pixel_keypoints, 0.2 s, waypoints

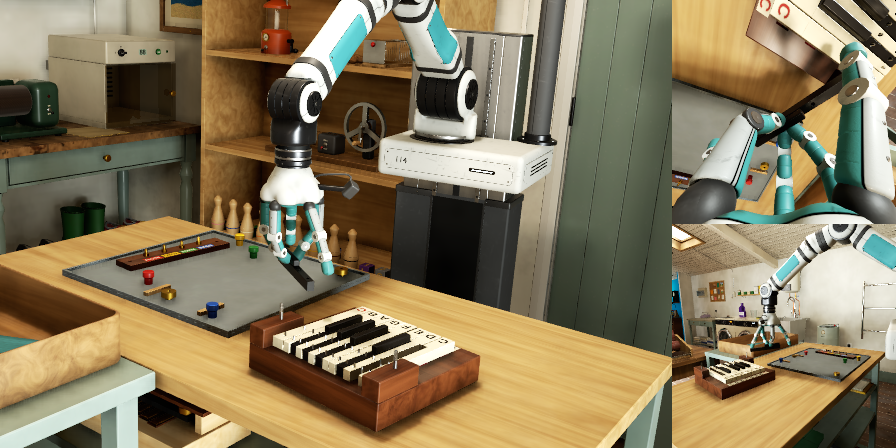R -75 49 1369, -4 97 24, -93 5 -36, 6, tips 0 -11 146, 93 -31 144, 7 10 145, -6 10 146, -90 -30 145. Base. Camera 1358, 5 -96 -26

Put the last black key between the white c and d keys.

R477448471484557470464557473t500527480i500500500m489478483r512477482l500500500 B500500500
